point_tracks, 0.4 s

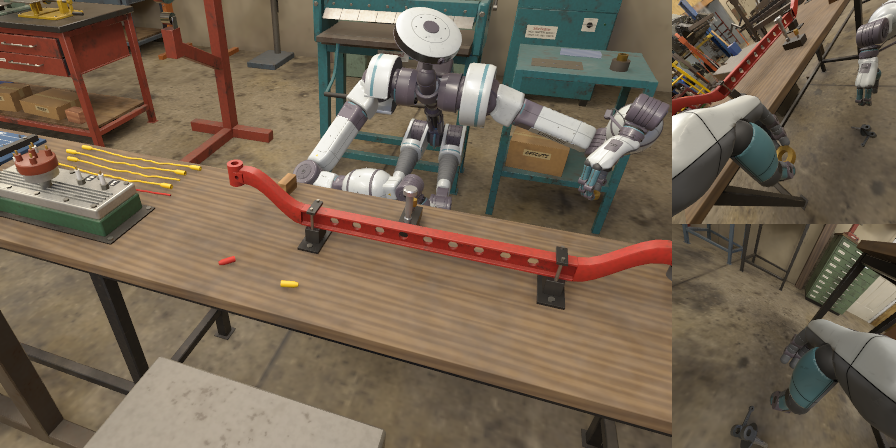R 387 64 1736, 9 76 64, 88 24 -41, 56, tips 22 20 153, 29 96 154, 6 97 154. L 761 -102 1401, 1 82 57, 83 -32 45, 31, tips 20 -28 153, 29 -79 154, 5 -80 155. Base. Camera 1578, -1 -82 -58
0: (441.7, 215.3, 1.659)
1: (430.0, 237.8, 1.752)
2: (449.9, 243.1, 1.720)
3: (0.022, 0.020, 0.153)
4: (0.029, 0.096, 0.154)
5: (0.006, 0.097, 0.154)
10: (603.1, 152.2, 1.332)
11: (595.4, 186.3, 1.412)
12: (585.5, 191.2, 1.389)
13: (0.020, -0.028, 0.153)
14: (0.029, -0.079, 0.154)
15: (0.005, -0.080, 0.155)
base: (0.000, 0.000, 0.000)

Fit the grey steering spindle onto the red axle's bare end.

0: (431.8, 239.5, 1.709)
1: (422.4, 259.2, 1.806)
2: (441.7, 264.2, 1.774)
10: (603.0, 152.3, 1.332)
11: (593.9, 187.1, 1.409)
12: (586.9, 190.6, 1.393)
13: (0.025, -0.065, 0.141)
14: (0.029, -0.057, 0.147)
15: (0.006, -0.066, 0.149)
